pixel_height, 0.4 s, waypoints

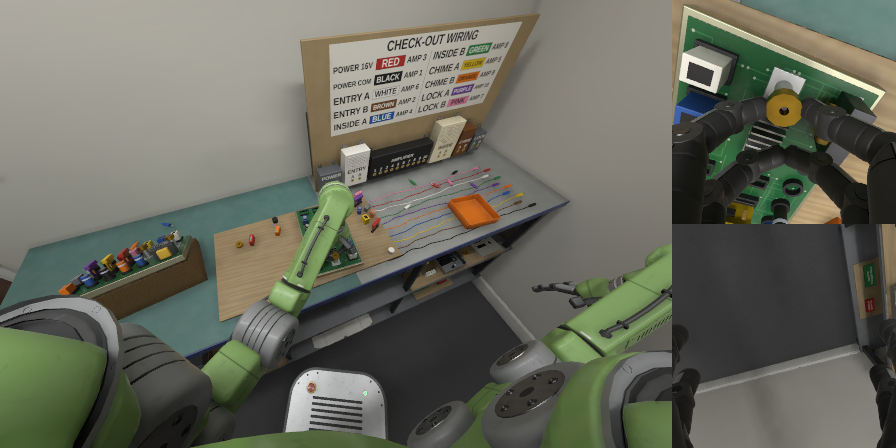R 565 577 162, 0 100 0, -12 0 99, 126, tips 18 -74 147, 18 74 147, -18 74 147, -18 -74 147. L -14 626 379, -5 100 7, -78 0 -62, 19, tips 19 17 147, 18 -18 147, -18 -5 142, -18 7 142. Base. Camera 703, 0 79 62, 100 0 0

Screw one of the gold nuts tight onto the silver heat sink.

R564315126500500500500m500500500 L336250077500607499485t500485494i500523491m500507497r500493497 B500500500
